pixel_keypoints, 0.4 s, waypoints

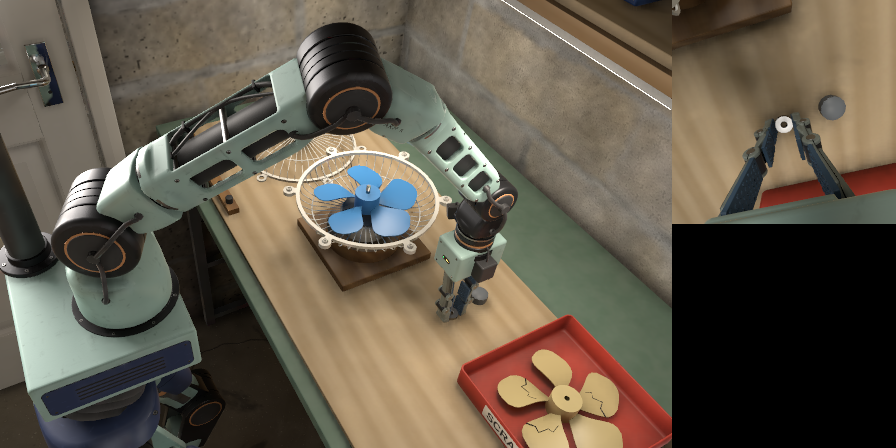R 212 151 1112, -5 71 70, 88 -30 37, 25. Base. Camera 913, 5 -71 -70

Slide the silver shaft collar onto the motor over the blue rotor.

R627453424608533434618528426 B500500500
